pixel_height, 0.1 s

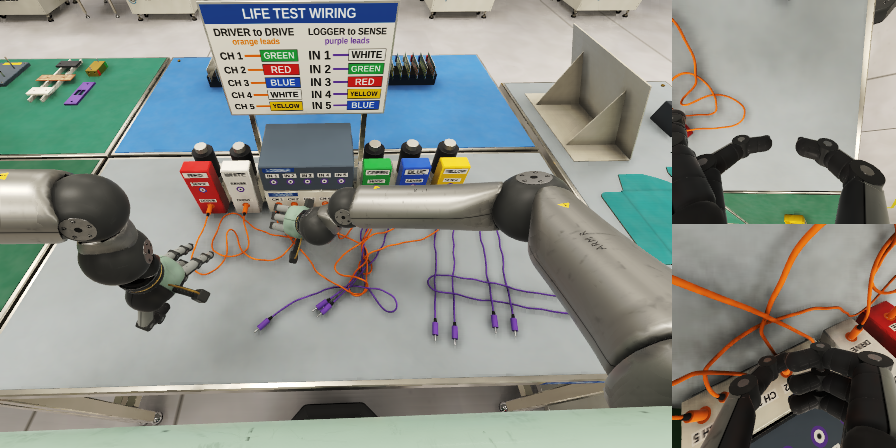R -112 648 492, -34 72 60, -91 -41 -3, 0, tips 0 0 145, 23 11 108, 0 12 108, -23 11 108. L -318 560 236, -17 97 16, -31 10 -94, 24, tips 0 21 129, 23 -102 129, 0 -20 131, -23 -103 129. Base. Head -2 53. Camera 694, 0 80 60, 100 0 0

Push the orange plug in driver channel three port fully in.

R295221060500500500500t500499500i500500500m500500500r500500500 L171298134500500500499t500500500i500500500m500499500r500500500 B500500500
